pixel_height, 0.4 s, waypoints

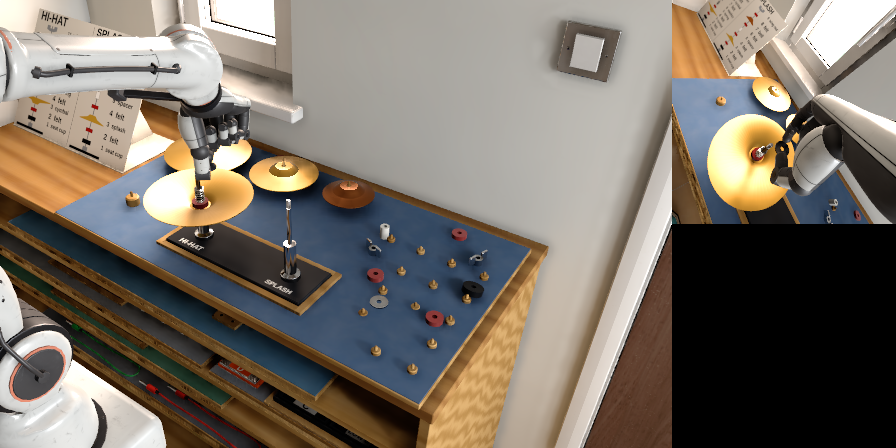R -217 578 989, 1 100 3, 0 -3 100, 12, tips 24 42 155, 25 88 157, 9 64 92, -14 59 82, -31 58 74. Base. Camera 752, 1 58 82, 100 -2 0

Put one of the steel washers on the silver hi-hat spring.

R197168171500500501488t501504499i501496498m500500500r500500500l501500500 B500501500
